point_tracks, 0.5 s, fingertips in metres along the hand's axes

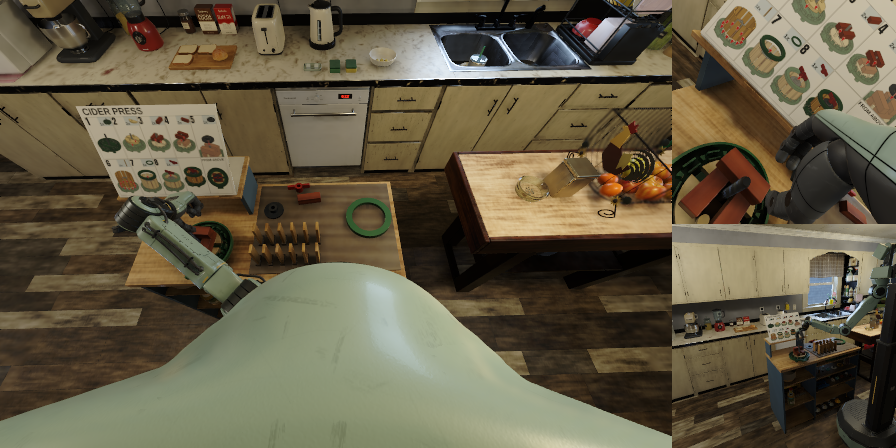R -486 -11 848, 7 49 87, -15 -85 50, 41, tips 20 26 148, 30 86 150, 8 86 150, -13 49 78. Base. Camera 1743, 0 -50 -87
0: (169.1, 199.5, 0.744)
1: (190.7, 227.6, 0.833)
2: (193.1, 212.4, 0.863)
3 thumb: (0.020, 0.026, 0.148)
4 index: (0.030, 0.086, 0.150)
5 middle: (0.008, 0.086, 0.150)
6 ring: (-0.013, 0.049, 0.078)
base: (0.000, 0.000, 0.000)

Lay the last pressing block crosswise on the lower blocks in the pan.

0: (168.7, 199.6, 0.745)
1: (190.3, 227.7, 0.834)
2: (192.7, 212.4, 0.864)
3 thumb: (0.020, 0.027, 0.148)
4 index: (0.030, 0.087, 0.150)
5 middle: (0.008, 0.087, 0.150)
6 ring: (-0.014, 0.048, 0.080)
